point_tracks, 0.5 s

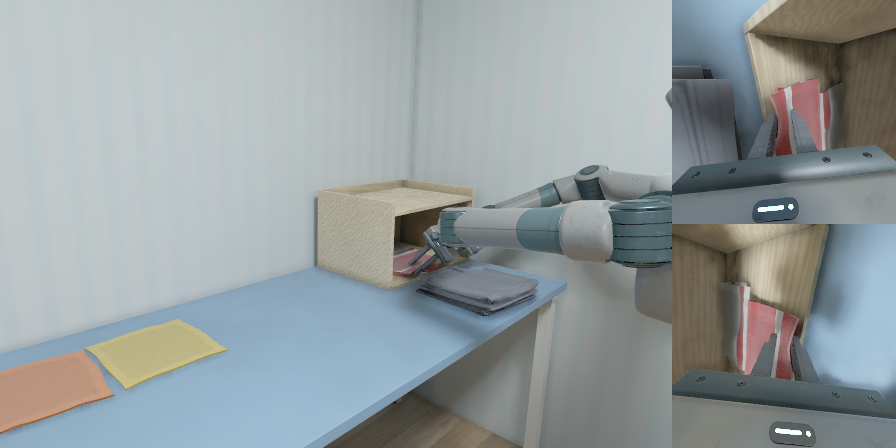R 409 130 1808, -50 59 63, 50 79 -35, 27. L 285 153 1688, -50 59 64, -50 -80 35, 26. Base. Camera 563, 1 -98 -22
0: (462.1, 239.1, 1.732)
1: (437.7, 251.9, 1.816)
2: (444.7, 261.8, 1.800)
10: (435.5, 246.9, 1.611)
11: (410.7, 260.2, 1.696)
12: (417.8, 270.9, 1.679)
base: (0.000, 0.000, 0.000)

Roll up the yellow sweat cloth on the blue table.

0: (471.3, 232.6, 1.700)
1: (445.7, 245.1, 1.785)
2: (452.7, 255.4, 1.770)
10: (444.9, 240.4, 1.580)
11: (418.7, 253.3, 1.666)
12: (425.8, 264.3, 1.650)
